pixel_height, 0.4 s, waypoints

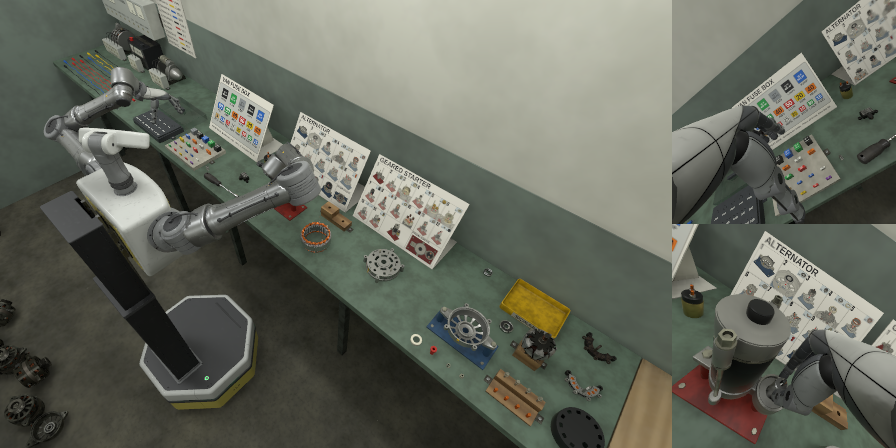R -170 1112 1163, -8 99 6, 64 0 77, 8, tips 16 34 134, 17 67 135, 7 49 68, -11 46 60. L -724 949 1438, 0 100 0, -67 0 -74, 104, tips 9 10 133, 25 -112 135, 6 -113 135, -11 -113 131. Base. Camera 1254, 1 76 66, 100 -2 0

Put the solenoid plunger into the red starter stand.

R291189132500500500492t499515495i502486495m500500500r500499501 L166115305500500500500
